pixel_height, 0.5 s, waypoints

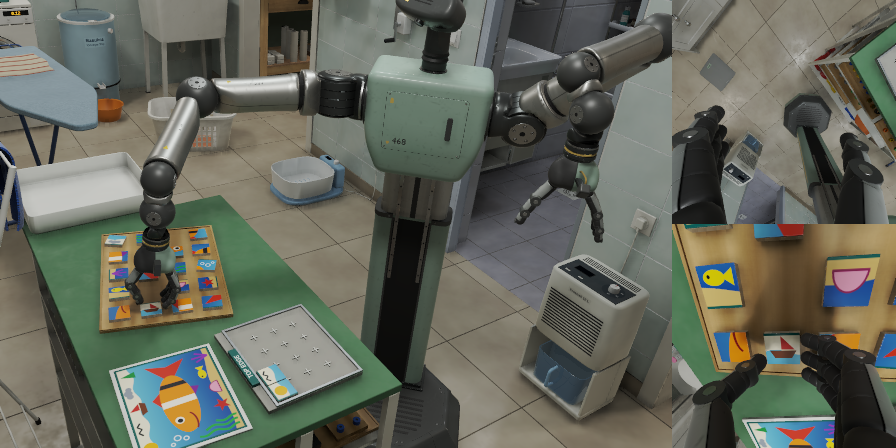R -366 954 1219, -11 99 -3, 94 11 33, 39, tips 0 -29 145, 23 27 147, 0 27 147, -23 27 147. L 492 621 1106, 0 100 0, -98 0 20, 126, tips 0 76 145, 23 -74 147, 0 -74 147, -23 -74 147. Base. Camera 1003, 4 51 86, 100 -7 0

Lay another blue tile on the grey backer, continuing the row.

R152303029501500500499t500500500i500500500m500500500r500499500 L558222382500500500500 B500500500
